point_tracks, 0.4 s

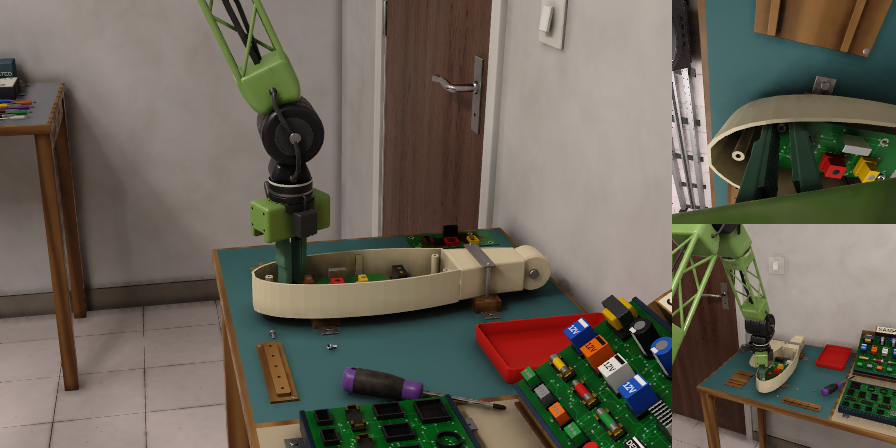R -66 92 1367, -1 93 36, 79 -21 57, 13. Base. Camera 1414, 0 -93 -36
0: (289.8, 208.9, 1.324)
1: (281.6, 287.2, 1.358)
2: (299.6, 281.7, 1.377)
base: (0.000, 0.000, 0.000)

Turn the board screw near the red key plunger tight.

0: (284.8, 210.5, 1.319)
1: (277.6, 288.9, 1.353)
2: (294.8, 283.6, 1.370)
base: (0.000, 0.000, 0.002)
